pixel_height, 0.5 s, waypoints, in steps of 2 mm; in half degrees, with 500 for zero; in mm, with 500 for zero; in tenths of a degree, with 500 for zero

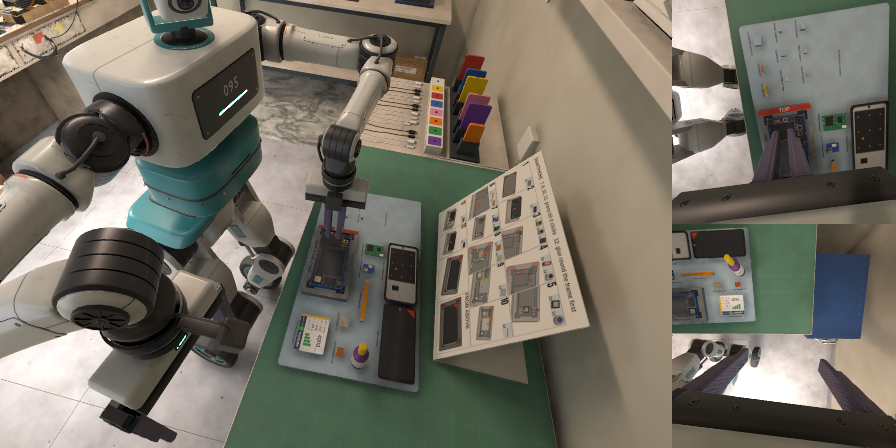R -154 491 134, 0 100 0, -35 0 -94, 128. L 35 642 513, 1 100 -1, 98 -1 -17, 14. Base. Camera 1505, 5 77 64, 100 -6 0

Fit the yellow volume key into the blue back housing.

R197376507500500500500 L330208425501500501500 B500500500
